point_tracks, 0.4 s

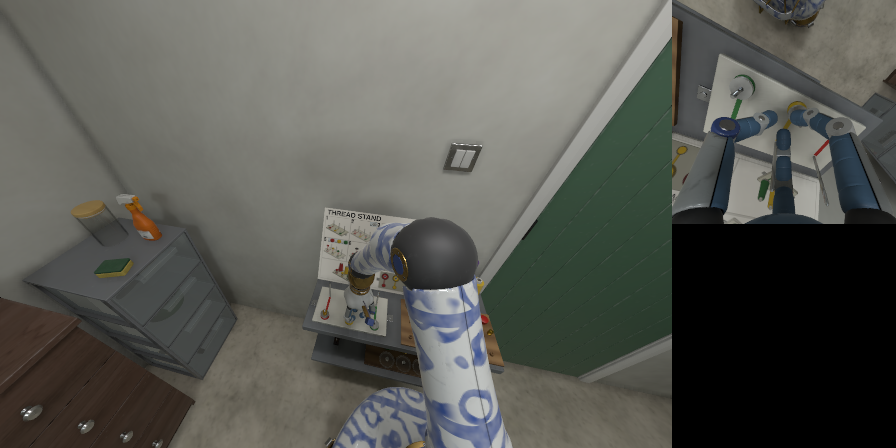R 69 300 752, 0 77 64, -96 -17 20, 17, tips 0 -17 146, 15 8 146, -13 7 146. Base. Camera 784, 0 -76 -65
0: (358.0, 291.9, 0.675)
1: (361.1, 313.7, 0.748)
2: (350.2, 310.9, 0.756)
3: (0.000, -0.017, 0.146)
4: (0.015, 0.008, 0.146)
5: (-0.013, 0.007, 0.146)
base: (0.000, 0.000, 0.000)

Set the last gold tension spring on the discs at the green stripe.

0: (389.6, 291.4, 0.650)
1: (390.2, 313.5, 0.724)
2: (377.2, 311.9, 0.728)
3: (0.000, -0.019, 0.146)
4: (0.016, 0.009, 0.146)
5: (-0.016, 0.009, 0.146)
